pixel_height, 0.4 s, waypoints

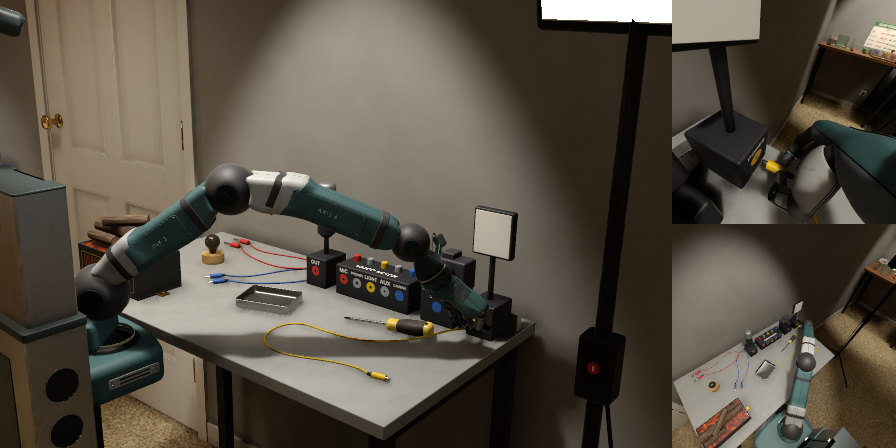R 276 636 1400, 16 89 43, 78 15 -60, 1, tips 18 34 107, 19 55 108, 7 45 63. Camera 669, 0 28 96, 100 -1 0

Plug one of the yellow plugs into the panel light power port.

R471327034501500505499t501505498i501494496m500499501
